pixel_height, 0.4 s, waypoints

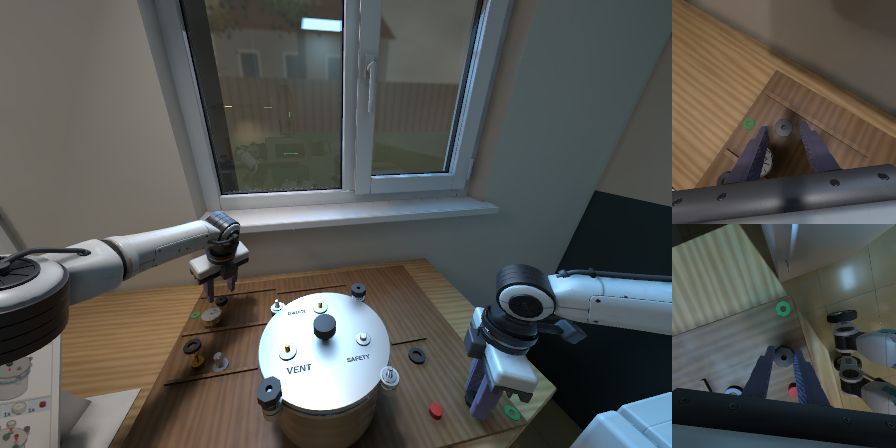R 265 475 252, 0 100 0, -28 0 -96, 31. L -338 449 519, -32 91 25, 62 0 78, 50. Base. Camera 514, 0 41 91, 100 0 0

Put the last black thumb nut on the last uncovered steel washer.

R472387082499462500469 L220297036499507500500 B500500500
